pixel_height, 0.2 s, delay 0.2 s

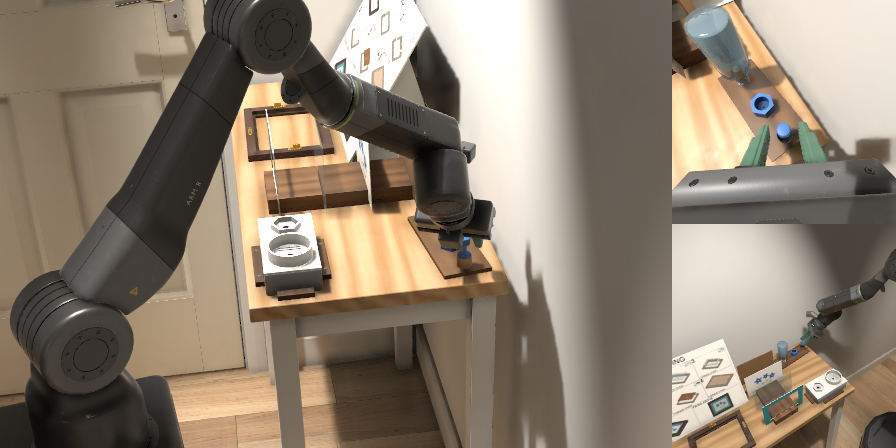R 155 925 1495, 20 77 61, 95 0 -32, 36. Base. Camera 989, -3 51 86, 100 5 0

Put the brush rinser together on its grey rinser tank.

R464238058501501500464
